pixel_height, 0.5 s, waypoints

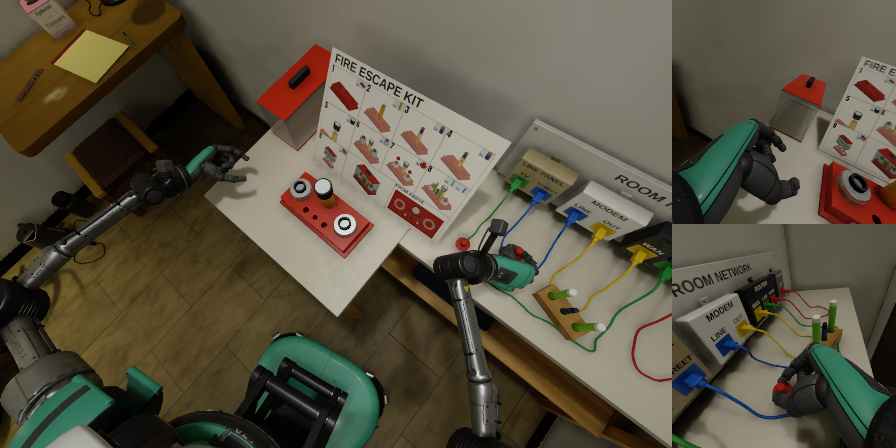R 327 717 164, 46 69 56, 78 -1 -63, 3, tips 15 33 125, 16 58 126, 7 45 63, -10 43 56, -22 42 51. L -334 657 398, 79 62 -1, -2 1 -100, 28, tips 15 -17 124, 15 -76 125, 6 -43 74, -10 -40 66, -21 -39 59. Base. Camera 754, -12 94 33, 99 13 0

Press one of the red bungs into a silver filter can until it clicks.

R518253032500500500497t501515495i502486495m500500500r500501500l501499501 L242167097500500500499t500500500i500499500m500500501r500501500l500500500 B500500500
